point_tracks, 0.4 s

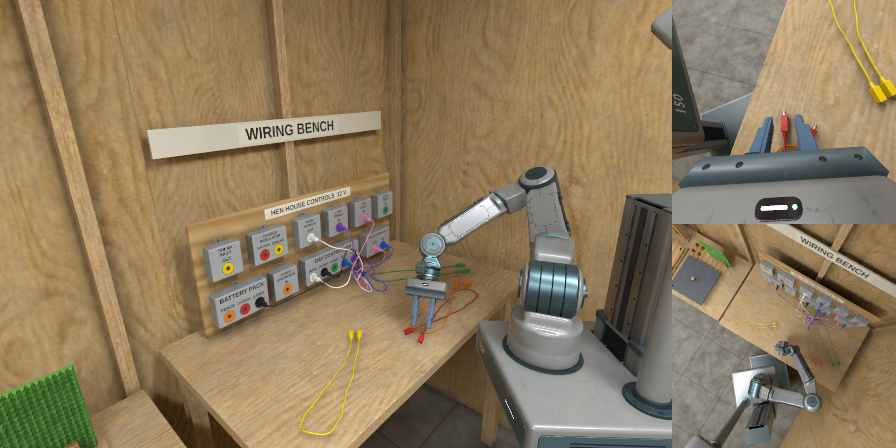R 242 280 1055, -19 95 -24, -91 -8 40, 30. Base. Camera 658, -5 -95 -31
0: (426.1, 280.1, 1.083)
1: (429.6, 323.8, 1.045)
2: (411.7, 320.4, 1.065)
base: (0.000, 0.000, 0.000)

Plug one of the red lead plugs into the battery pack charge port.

0: (426.5, 283.1, 1.086)
1: (429.5, 326.8, 1.048)
2: (411.8, 323.3, 1.069)
